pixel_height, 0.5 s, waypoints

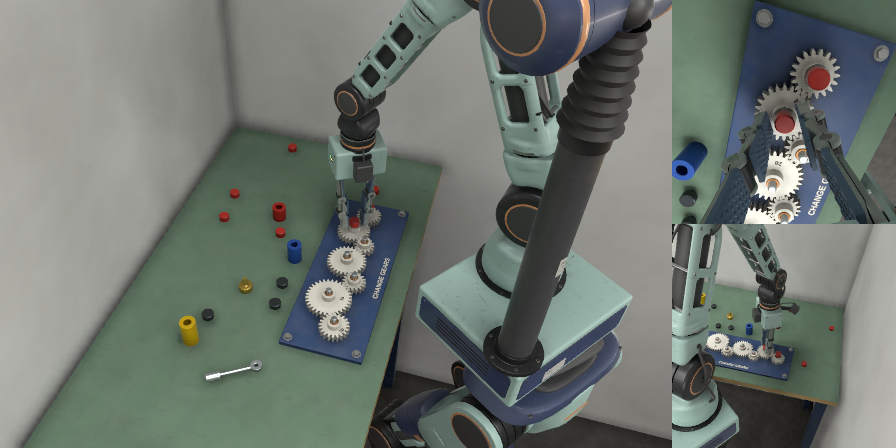R 51 931 975, 0 100 0, 97 0 24, 28. Camera 992, 1 70 71, 100 -2 0

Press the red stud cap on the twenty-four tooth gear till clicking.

R354209078500500500472
